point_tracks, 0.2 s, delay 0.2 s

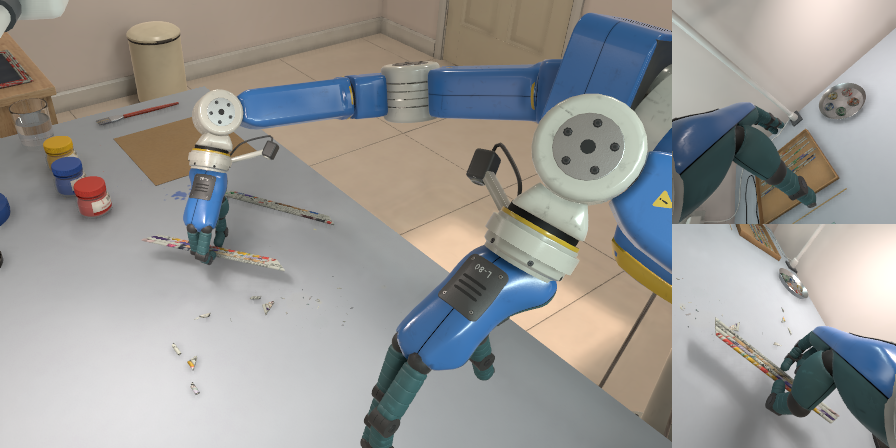R -195 51 1031, -1 81 58, -24 56 -79, 10, tips 17 25 106, 19 57 108, 7 44 65. L 76 140 512, -1 81 59, 79 -35 50, 96, tips 15 12 123, 21 -106 124, 4 -106 125. Camera 692, 1 -81 -59
0: (203.6, 191.6, 0.961)
1: (215.4, 249.7, 1.043)
2: (208.0, 261.2, 1.019)
3: (0.017, 0.025, 0.106)
4: (0.019, 0.057, 0.108)
5: (0.007, 0.044, 0.065)
10: (449.1, 286.1, 0.441)
11: (482.5, 367.1, 0.541)
12: (376.3, 440.0, 0.483)
13: (0.015, 0.012, 0.123)
14: (0.021, -0.106, 0.124)
15: (0.004, -0.106, 0.125)

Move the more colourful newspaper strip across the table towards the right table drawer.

0: (178.9, 181.9, 0.986)
1: (194.0, 240.7, 1.066)
2: (182.9, 249.2, 1.047)
3: (0.017, 0.027, 0.105)
4: (0.020, 0.052, 0.105)
10: (449.1, 286.6, 0.441)
11: (482.4, 367.5, 0.541)
12: (376.1, 440.4, 0.483)
